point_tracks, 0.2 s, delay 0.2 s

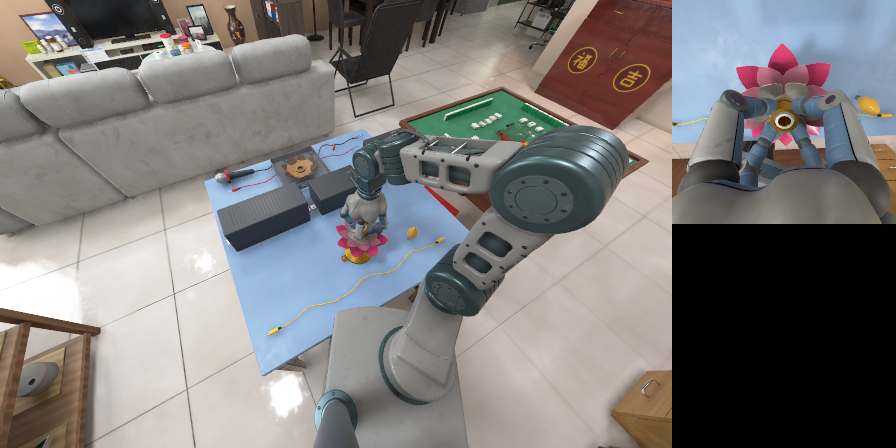R 82 10 691, 0 56 83, 94 27 -19, 32, tips 0 -25 156, 26 0 157, 0 26 157, -25 0 157. Base. Head 8 56. Camera 746, 0 -56 -83
0: (365.8, 201.2, 0.592)
1: (353.5, 223.9, 0.696)
2: (369.7, 228.6, 0.686)
3: (0.000, -0.025, 0.156)
4: (0.026, 0.000, 0.157)
5: (0.000, 0.026, 0.157)
6: (-0.025, 0.000, 0.157)
base: (0.000, 0.000, 0.000)
head: (0.138, 0.977)

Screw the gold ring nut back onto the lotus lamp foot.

0: (365.6, 201.0, 0.590)
1: (355.8, 223.7, 0.694)
2: (367.0, 228.2, 0.685)
3: (0.000, -0.016, 0.153)
4: (0.011, 0.000, 0.150)
5: (0.000, 0.010, 0.150)
6: (-0.010, 0.000, 0.150)
base: (0.000, 0.000, -0.001)
head: (0.136, 0.975)
